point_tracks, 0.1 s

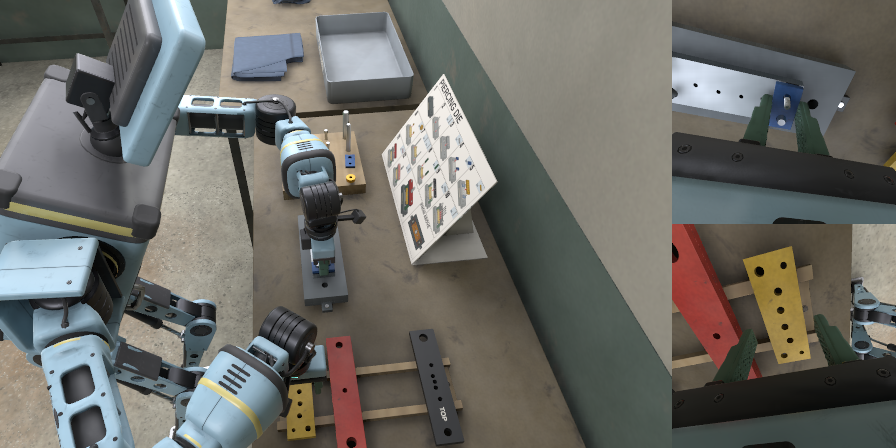R -73 311 891, 1 67 75, -99 9 -7, 66. L -30 93 1093, 1 67 75, 11 74 -66, 27. Base. Camera 1757, -1 -67 -75
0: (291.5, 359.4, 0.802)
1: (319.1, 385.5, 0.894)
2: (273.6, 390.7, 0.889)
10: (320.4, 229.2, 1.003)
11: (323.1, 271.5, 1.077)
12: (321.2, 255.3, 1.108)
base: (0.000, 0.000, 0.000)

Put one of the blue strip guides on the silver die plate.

10: (320.4, 230.0, 1.005)
11: (322.6, 267.4, 1.088)
12: (321.8, 260.5, 1.101)
